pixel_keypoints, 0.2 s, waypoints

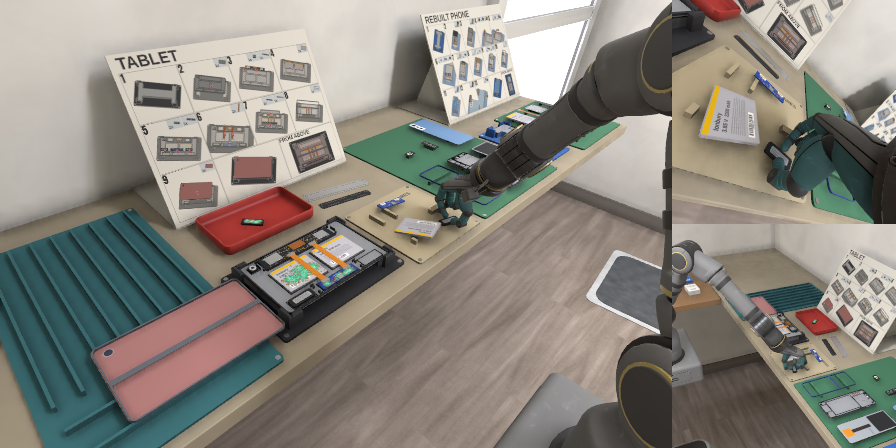R 213 -5 811, -4 82 57, -41 -53 74, 5, tips 15 26 91, 16 50 92, 6 38 53. Base. Camera 1303, 4 -82 -57

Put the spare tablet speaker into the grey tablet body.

R626403495616495498609486493t501510496i501492496m500500500 B500499500
